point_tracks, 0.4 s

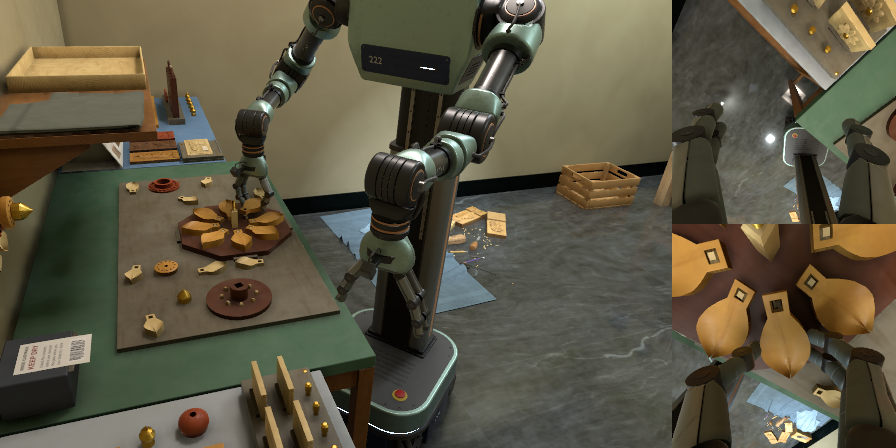R -233 -60 1501, -5 88 47, -85 -29 44, 46, tips 0 -32 145, 12 32 146, -12 31 146. L 74 142 874, -5 88 47, -85 -28 44, 126, tips 0 75 145, 12 -74 147, -12 -74 147. Base. Camera 720, 5 -88 -47
0: (252.4, 162.5, 1.445)
1: (262.4, 205.0, 1.487)
2: (244.3, 198.7, 1.516)
3: (0.000, -0.032, 0.145)
4: (0.012, 0.032, 0.146)
5: (-0.012, 0.031, 0.146)
10: (386.5, 246.3, 0.818)
11: (341.7, 293.6, 0.906)
12: (420.2, 324.6, 0.842)
13: (0.000, 0.075, 0.145)
14: (0.012, -0.074, 0.147)
15: (-0.012, -0.074, 0.147)
base: (0.000, 0.000, 0.000)

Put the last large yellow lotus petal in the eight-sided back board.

0: (251.8, 161.7, 1.441)
1: (260.4, 203.2, 1.489)
2: (246.4, 198.3, 1.512)
3: (0.000, -0.015, 0.142)
4: (0.012, 0.018, 0.143)
5: (-0.012, 0.017, 0.143)
10: (386.4, 246.3, 0.818)
11: (341.6, 293.7, 0.906)
12: (420.1, 324.7, 0.842)
